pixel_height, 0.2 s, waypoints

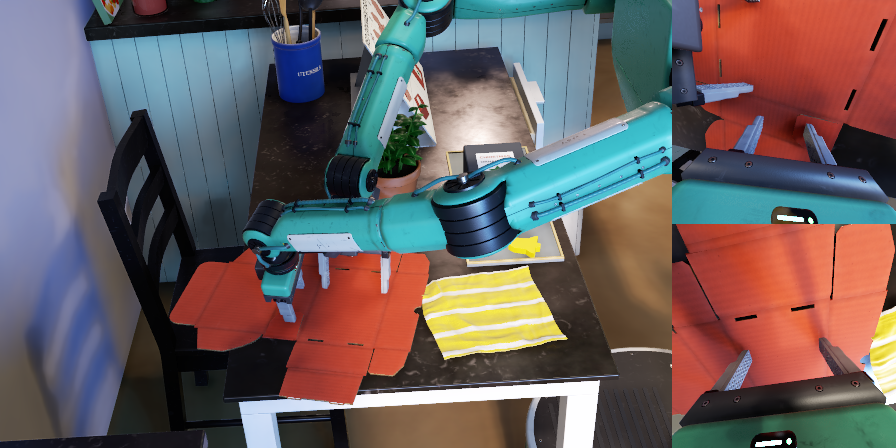R -47 1027 1327, -4 99 -16, 97 0 -22, 100. L -156 1011 1271, 7 95 31, -21 31 -93, 60. Base. Camera 1043, -4 56 83, 100 8 0

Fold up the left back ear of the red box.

R355286006500501500501 L302292073501500500501 B501501500
